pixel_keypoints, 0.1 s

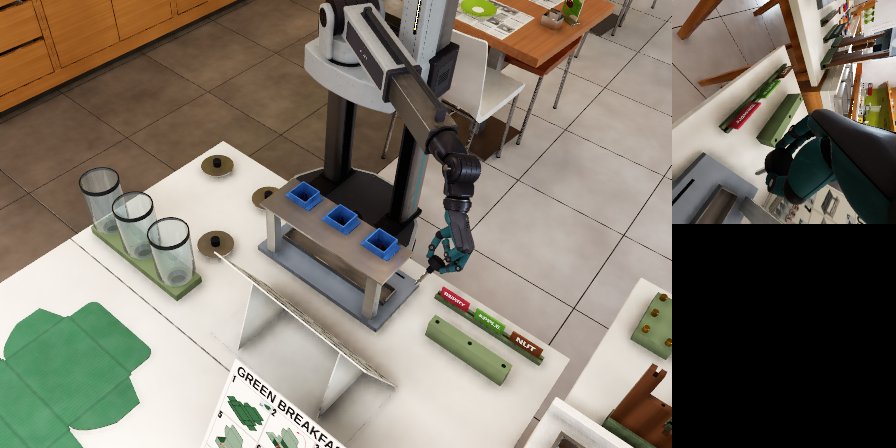R 247 92 1487, -59 70 40, 63 71 -30, 32, tips 16 20 122, 24 67 123, 6 68 123, -8 29 64, -17 31 56. Base. Camera 2067, 6 -68 -73

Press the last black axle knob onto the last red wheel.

R636493522594537508605553514t501516496i499493498m501493497r500500498l501500501 B500500500
